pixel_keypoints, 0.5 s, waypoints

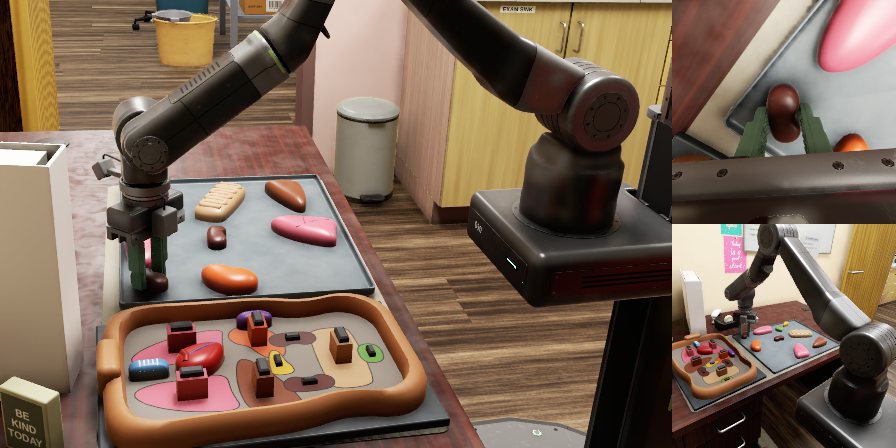R -272 75 1282, -5 91 41, 52 -33 79, 31. Camera 1401, 5 -91 -42

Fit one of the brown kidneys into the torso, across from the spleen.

R320412464318534475328526457
